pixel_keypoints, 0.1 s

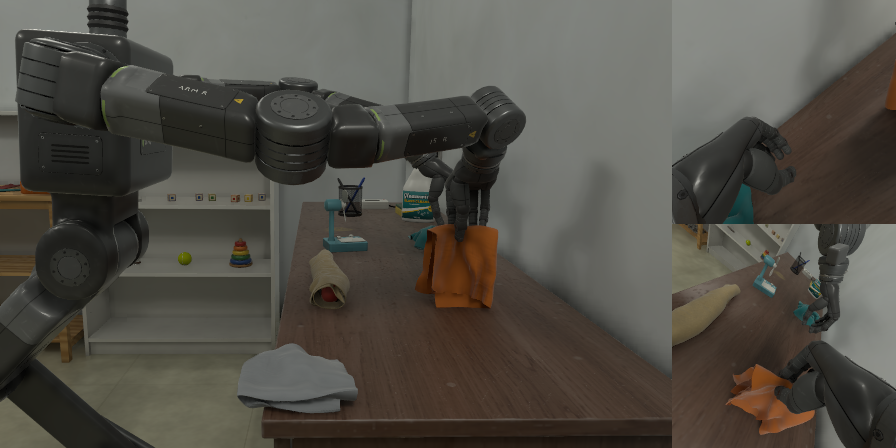R 209 15 931, -2 98 20, -2 -20 98, 0, tips 14 38 123, 21 52 126, 4 52 125, -12 47 122, -27 49 109. L 241 -6 1160, -2 99 13, -100 -3 7, 18, tips 15 -30 124, 21 -64 125, 4 -64 125, -12 -64 121, -28 -65 109. Base. Camera 1108, 1 -98 -18

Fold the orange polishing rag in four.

R624407500t503517493i499487495m500495498r500500500l500501500 L614410500600494500622495500t500501500i500500500m500500500r500500500l500500500
